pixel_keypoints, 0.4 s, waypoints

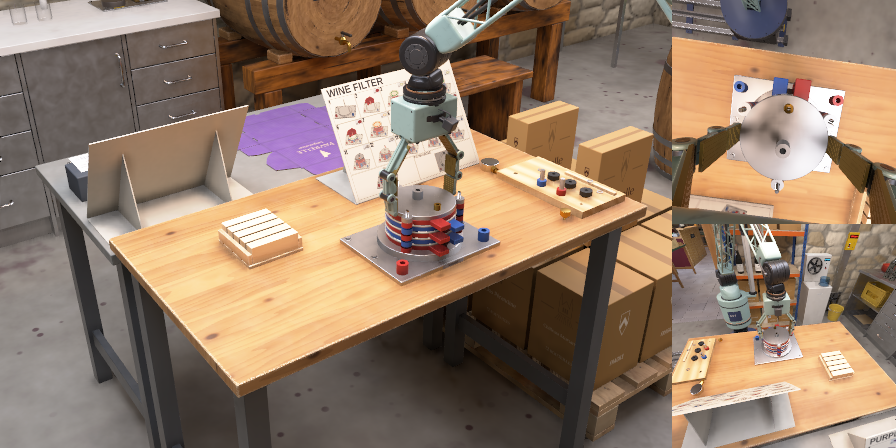R 190 -54 1749, 3 87 48, -83 29 -48, 155. Camera 899, -2 -87 -48

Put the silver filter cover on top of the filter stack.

R585390500617447503550482497
